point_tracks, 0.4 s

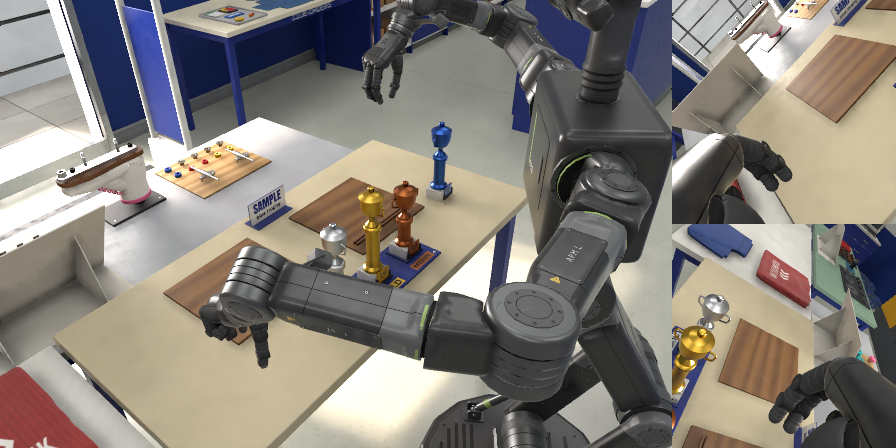R 114 -301 1330, 5 82 57, -82 36 -45, 25, tips 15 27 124, 24 67 126, 7 67 125, -10 41 66, -21 39 59. L -130 179 854, 5 82 57, 58 44 -69, 65, tips 15 -7 124, 24 -87 126, 6 -87 125, -10 -40 66, -21 -39 60. Base. Camera 926, -6 -82 -58
0: (383.8, 42.6, 1.262)
1: (391.3, 91.6, 1.340)
2: (376.2, 96.6, 1.320)
3: (0.015, 0.027, 0.124)
4: (0.024, 0.067, 0.126)
5: (0.007, 0.067, 0.125)
6: (-0.010, 0.041, 0.066)
7: (-0.021, 0.039, 0.059)
10: (235.9, 281.2, 0.785)
11: (262.0, 359.3, 0.825)
12: (235.3, 326.2, 0.883)
13: (0.015, -0.007, 0.124)
14: (0.024, -0.087, 0.126)
15: (0.006, -0.087, 0.125)
16: (-0.010, -0.040, 0.066)
17: (-0.021, -0.039, 0.060)
base: (0.000, 0.000, 0.000)

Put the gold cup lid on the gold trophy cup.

0: (383.2, 41.8, 1.263)
1: (391.0, 90.6, 1.342)
2: (376.0, 95.7, 1.322)
6: (-0.010, 0.040, 0.065)
10: (235.5, 281.6, 0.785)
11: (261.7, 359.7, 0.824)
12: (235.0, 326.5, 0.883)
14: (0.024, -0.087, 0.125)
16: (-0.010, -0.040, 0.065)
17: (-0.021, -0.039, 0.059)
